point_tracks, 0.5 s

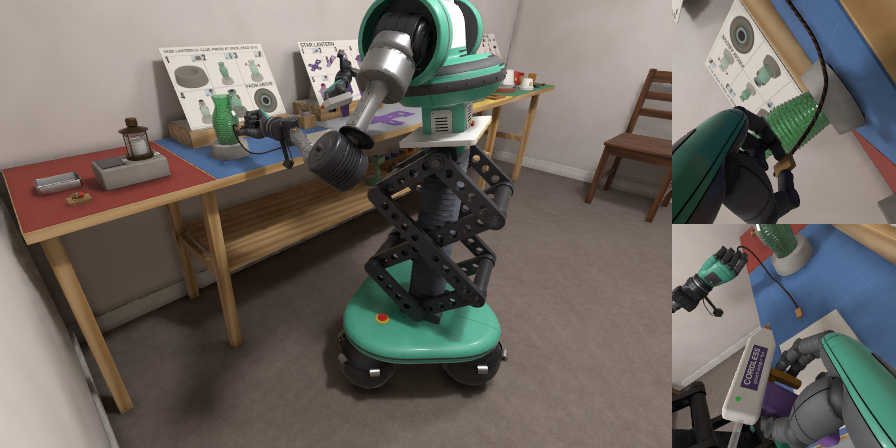R 19 -459 1388, 38 76 -53, -91 41 -7, 49, tips 16 15 124, 24 78 125, 6 79 125, -10 41 62, -22 40 56. L -306 -288 1110, -99 2 10, -8 48 -87, 4, tips 17 -33 106, 18 -59 107, 7 -45 63, -10 -43 56, -22 -42 51. Base. Camera 1151, 0 -87 -49
0: (328.3, 86.2, 1.452)
1: (348.1, 100.1, 1.391)
2: (331.8, 107.0, 1.386)
3: (0.016, 0.015, 0.124)
4: (0.024, 0.078, 0.125)
5: (0.006, 0.079, 0.125)
6: (-0.010, 0.041, 0.062)
7: (-0.022, 0.040, 0.056)
10: (273.5, 127.3, 1.098)
11: (234.1, 130.3, 1.099)
12: (236.5, 128.3, 1.120)
13: (0.017, -0.033, 0.106)
14: (0.018, -0.059, 0.107)
15: (0.007, -0.045, 0.063)
16: (-0.010, -0.043, 0.056)
17: (-0.022, -0.042, 0.051)
base: (0.000, 0.000, 0.000)

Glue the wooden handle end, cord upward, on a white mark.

0: (333.5, 93.1, 1.475)
1: (349.6, 98.0, 1.382)
2: (337.6, 105.0, 1.382)
3: (0.016, 0.021, 0.124)
4: (0.023, 0.075, 0.125)
5: (0.006, 0.076, 0.125)
7: (-0.021, 0.040, 0.056)
10: (273.5, 127.1, 1.098)
11: (234.2, 130.0, 1.101)
12: (236.2, 128.4, 1.118)
13: (0.018, -0.036, 0.105)
14: (0.019, -0.055, 0.106)
16: (-0.010, -0.044, 0.056)
17: (-0.021, -0.041, 0.051)
